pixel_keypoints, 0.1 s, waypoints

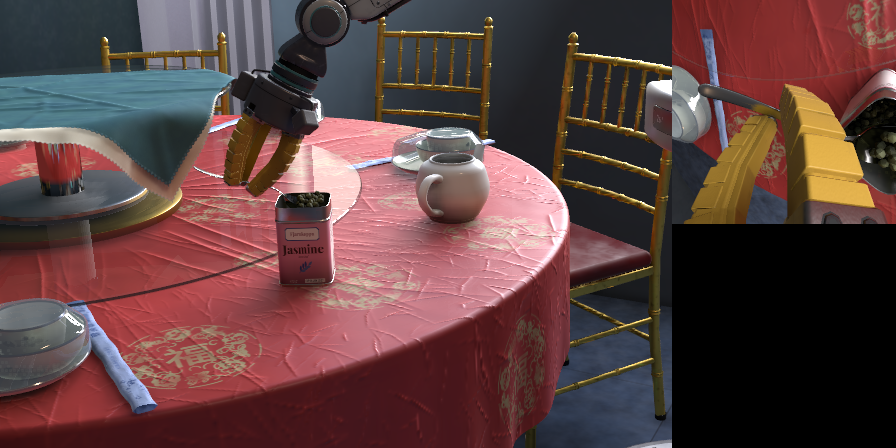R -127 -53 1321, -45 87 21, 67 17 73, 13. Camera 1254, -5 -95 -31

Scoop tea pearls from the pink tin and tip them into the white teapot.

R443320499398436501414443498
